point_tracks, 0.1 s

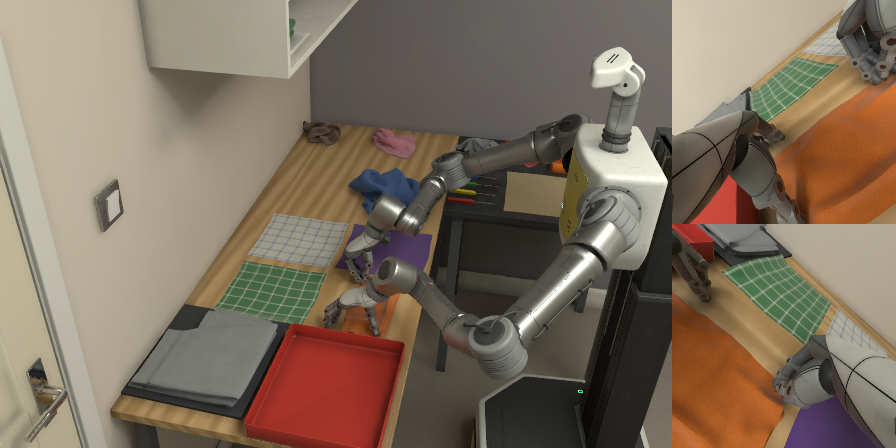R 82 156 1980, 23 85 48, -96 12 25, 0, tips 19 54 131, 26 59 136, 6 44 130, -11 52 132. L 48 269 1806, 0 85 53, 95 17 -27, 104, tips 9 12 132, 25 -111 135, 6 -116 135, -12 -113 131. Base. Camera 1195, 0 -85 -53
0: (354.3, 242.2, 1.923)
1: (366.6, 276.4, 1.978)
2: (360.0, 277.0, 1.983)
3: (0.019, 0.054, 0.131)
4: (0.026, 0.059, 0.136)
5: (0.006, 0.044, 0.130)
6: (-0.011, 0.052, 0.132)
10: (354.0, 288.5, 1.742)
11: (375.5, 329.5, 1.790)
12: (331.0, 319.5, 1.823)
13: (0.009, 0.012, 0.132)
14: (0.025, -0.111, 0.135)
15: (0.006, -0.116, 0.135)
16: (-0.012, -0.113, 0.131)
base: (0.000, 0.000, 0.000)

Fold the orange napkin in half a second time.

0: (355.4, 243.6, 1.925)
1: (368.0, 277.6, 1.980)
2: (361.3, 278.3, 1.985)
3: (0.023, 0.086, 0.110)
4: (0.020, 0.032, 0.122)
5: (0.005, 0.042, 0.128)
10: (353.3, 289.0, 1.744)
11: (375.0, 329.9, 1.791)
12: (330.8, 320.1, 1.825)
13: (0.008, 0.009, 0.133)
14: (0.025, -0.113, 0.134)
15: (0.006, -0.109, 0.136)
